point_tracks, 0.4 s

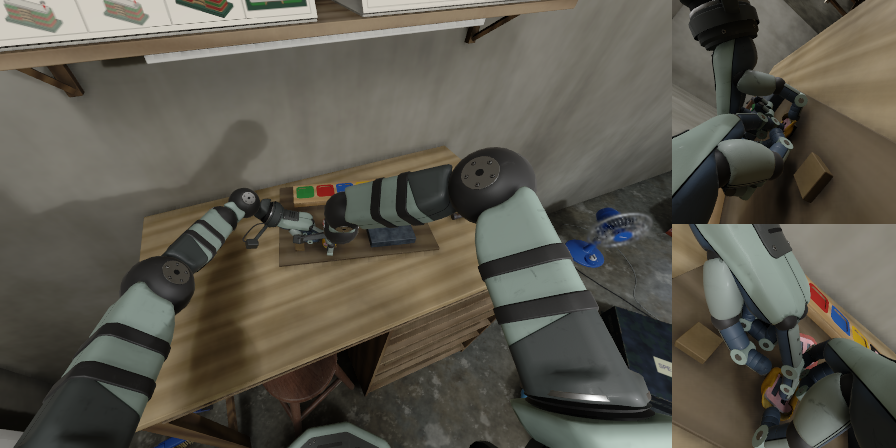R -17 52 735, -10 68 73, 4 -73 68, 19, tips 13 17 90, 14 61 91, 5 36 55, -8 34 50. L -68 47 744, 30 62 73, -95 23 20, 0, tips 27 -65 79, 24 -93 101, 5 -34 54, -8 -32 49. Base. Head -8 48. Camera 591, 0 -67 -74
0: (332.8, 210.6, 0.647)
1: (328.2, 248.5, 0.721)
2: (329.0, 237.0, 0.748)
3: (0.013, 0.017, 0.090)
4: (0.014, 0.061, 0.091)
5: (0.005, 0.036, 0.055)
6: (-0.008, 0.034, 0.050)
10: (291.3, 211.5, 0.657)
11: (306.5, 241.2, 0.746)
12: (313.4, 239.6, 0.742)
13: (0.027, -0.065, 0.079)
14: (0.024, -0.093, 0.101)
15: (0.005, -0.034, 0.054)
16: (-0.008, -0.032, 0.049)
base: (0.000, 0.000, 0.000)
head: (-0.139, 0.837)

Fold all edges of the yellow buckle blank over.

0: (333.2, 207.4, 0.649)
1: (328.5, 244.6, 0.725)
2: (328.9, 238.0, 0.742)
3: (0.014, 0.027, 0.088)
4: (0.015, 0.052, 0.088)
5: (0.005, 0.037, 0.053)
6: (-0.008, 0.034, 0.048)
10: (294.6, 216.3, 0.669)
11: (306.7, 245.7, 0.758)
12: (313.7, 244.3, 0.755)
13: (0.027, -0.065, 0.080)
14: (0.021, -0.065, 0.106)
15: (0.005, -0.034, 0.055)
